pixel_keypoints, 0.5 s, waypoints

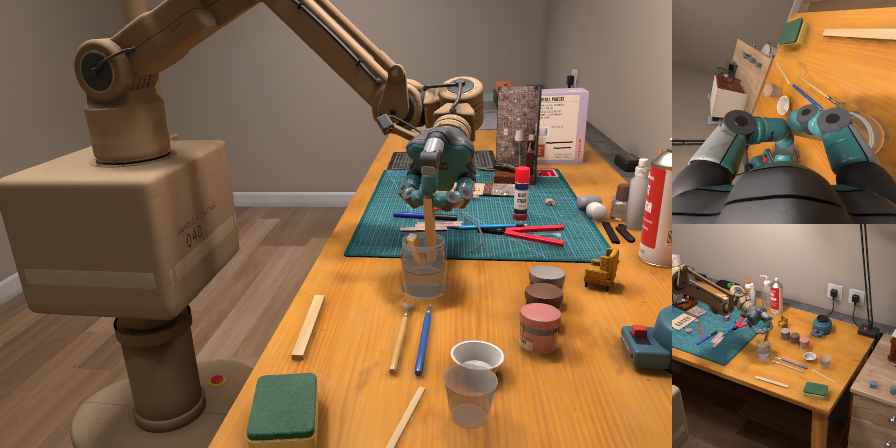R 129 -42 766, -35 70 -63, 22 71 67, 7, tips 0 -7 106, 15 8 113, -15 9 113. Camera 388, -6 -94 -34

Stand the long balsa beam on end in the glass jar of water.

R610401513591472517592487511t500500500i493496494m507496494
